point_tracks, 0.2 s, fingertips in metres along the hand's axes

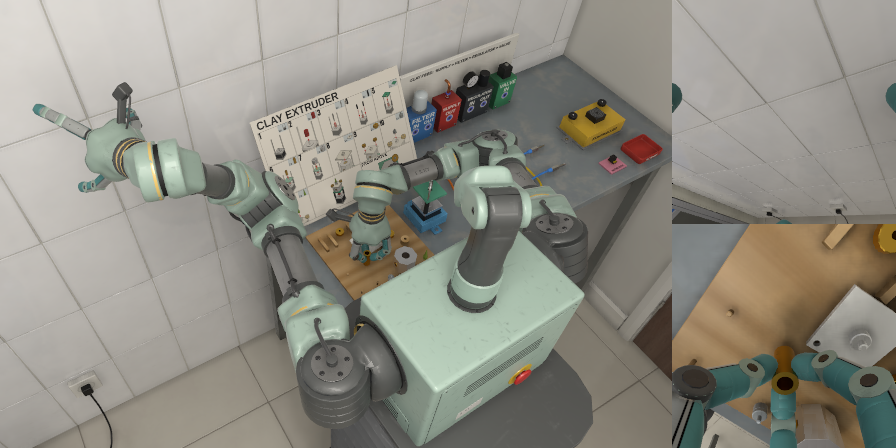R 75 72 1458, -1 62 78, 73 -53 43, 11, tips 0 -14 146, 12 7 146, -12 6 146. L -404 -140 992, -70 -28 66, 68 -56 48, 142, tips 0 82 147, 71 -41 147, -71 -41 147. Base. Camera 1236, 1 -62 -78
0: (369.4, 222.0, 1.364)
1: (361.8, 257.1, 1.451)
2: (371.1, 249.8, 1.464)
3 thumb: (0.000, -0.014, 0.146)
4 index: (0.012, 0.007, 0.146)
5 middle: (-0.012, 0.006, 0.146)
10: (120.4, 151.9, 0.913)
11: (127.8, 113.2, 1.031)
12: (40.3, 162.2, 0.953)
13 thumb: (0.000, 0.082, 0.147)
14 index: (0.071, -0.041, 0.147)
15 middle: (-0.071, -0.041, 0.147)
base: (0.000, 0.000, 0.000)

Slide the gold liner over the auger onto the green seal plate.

0: (372.7, 209.1, 1.336)
1: (366.4, 244.3, 1.426)
2: (372.5, 239.7, 1.435)
3 thumb: (0.000, -0.001, 0.140)
4 index: (-0.004, -0.002, 0.136)
5 middle: (0.003, -0.001, 0.137)
10: (120.4, 151.9, 0.913)
11: (127.8, 113.2, 1.031)
12: (40.4, 162.2, 0.953)
